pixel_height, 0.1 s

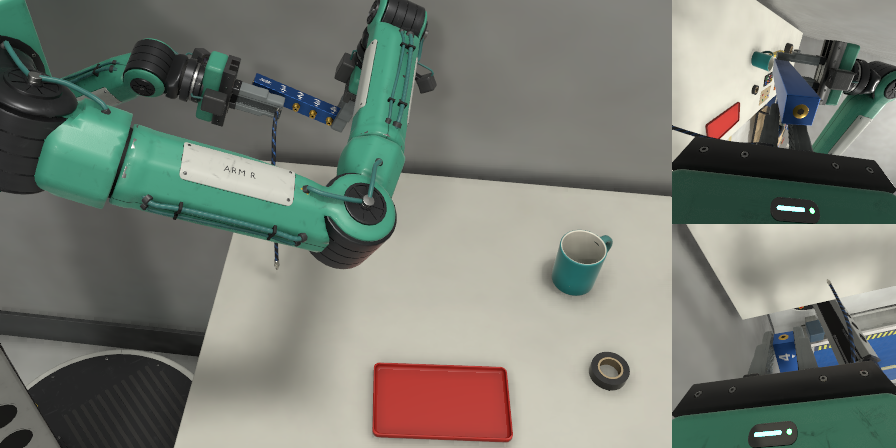R -4 946 1027, -42 91 -3, -12 -8 -99, 25. L -110 902 1009, 95 28 -13, 29 -96 3, 12. Camera 1214, -1 77 64, 100 1 0

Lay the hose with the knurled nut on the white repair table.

R339116269500500501475 L275106312500500500488
